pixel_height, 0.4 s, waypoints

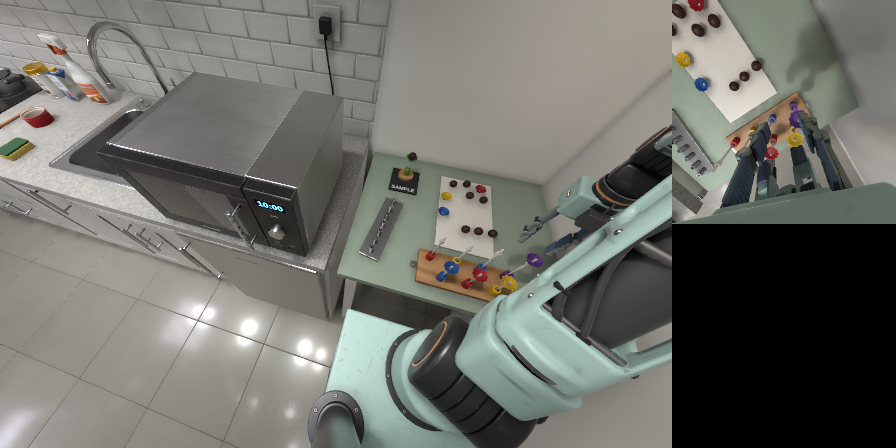R 503 518 276, 1 100 0, 82 0 -57, 50. Camera 722, 0 85 53, 100 0 0

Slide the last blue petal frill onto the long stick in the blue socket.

R480213135499510500500
